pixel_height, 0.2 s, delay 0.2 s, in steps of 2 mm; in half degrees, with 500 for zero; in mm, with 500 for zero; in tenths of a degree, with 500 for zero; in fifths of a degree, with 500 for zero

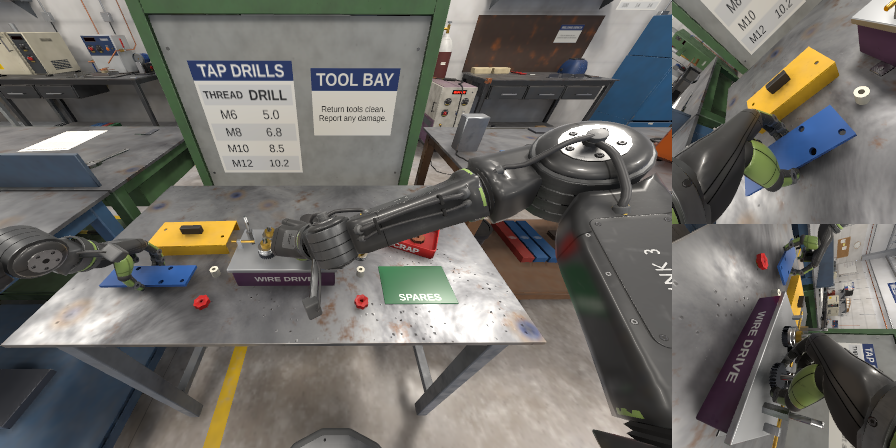R -83 389 368, 13 76 63, -98 -1 21, 22, tips 15 22 124, 15 72 126, 7 45 62, -10 43 56, -22 42 51. L -453 448 342, 1 100 1, 2 1 -100, 52, tips 15 -13 124, 23 -80 126, 6 -80 126, -10 -43 56, -22 -41 51. Base. Head 0 40. Camera 1318, 0 64 76, 100 0 0

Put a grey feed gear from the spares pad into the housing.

R299249465500500500510t500494500i500507500m500499504r500499503l501498502 L148273435500500500485t502470493i499514498m500516496r500500500l500500500 B500500500
